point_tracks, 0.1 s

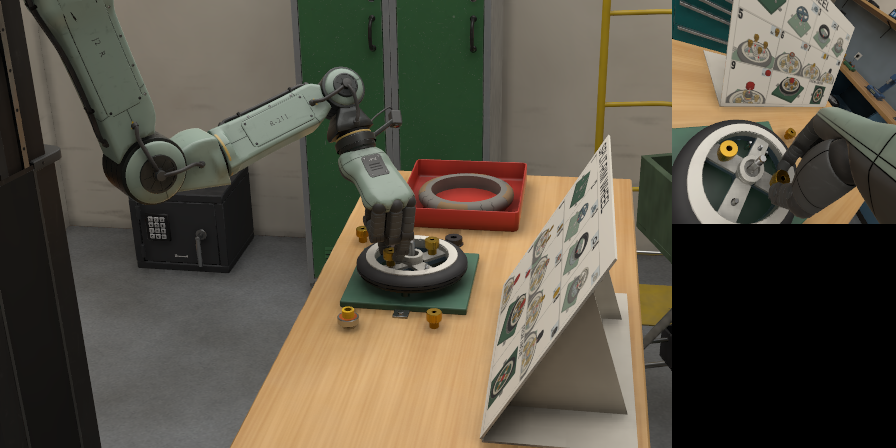R 89 40 1702, 5 91 40, 46 34 -82, 7, tips 19 37 148, 21 73 150, 8 54 75, -13 52 67. Camera 804, -5 -91 -41
0: (388.6, 177.9, 1.653)
1: (386.5, 245.0, 1.713)
2: (395.0, 251.1, 1.691)
3: (0.019, 0.037, 0.148)
4: (0.021, 0.073, 0.150)
5: (0.008, 0.054, 0.075)
6: (-0.013, 0.052, 0.067)

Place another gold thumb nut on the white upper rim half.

0: (388.7, 178.6, 1.654)
1: (386.2, 245.5, 1.714)
2: (395.0, 251.9, 1.691)
4: (0.021, 0.074, 0.150)
5: (0.008, 0.054, 0.076)
